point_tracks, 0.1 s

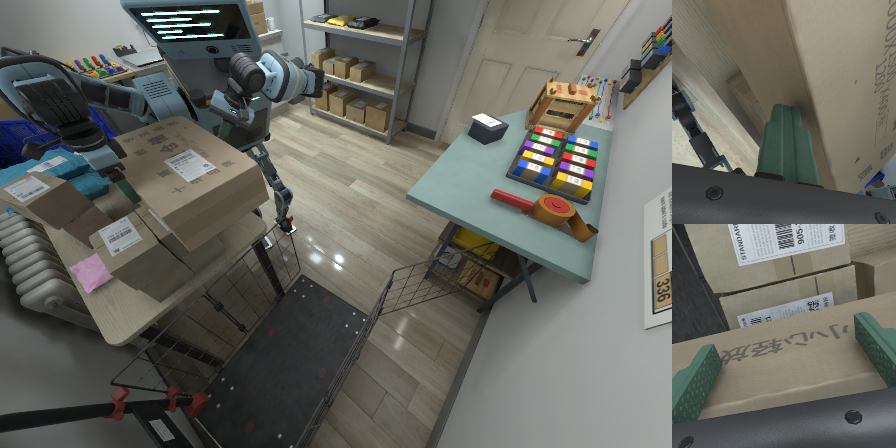R -537 -93 601, -7 64 76, -76 -53 38, 104. L -355 -266 731, -58 63 51, -78 -26 -57, 0. Base. Camera 1490, -2 -64 -77
0: (89.5, 143.9, 0.509)
1: (134.2, 198.3, 0.577)
2: (113.8, 175.2, 0.624)
10: (234.5, 102.4, 0.669)
11: (216.8, 135.5, 0.725)
12: (223.7, 138.5, 0.736)
base: (0.000, 0.000, 0.000)

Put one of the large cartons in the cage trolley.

0: (93.7, 138.9, 0.510)
1: (137.8, 193.9, 0.578)
2: (117.3, 171.5, 0.625)
10: (231.7, 101.2, 0.666)
11: (212.4, 134.1, 0.717)
12: (219.3, 137.5, 0.728)
base: (0.006, 0.001, 0.003)
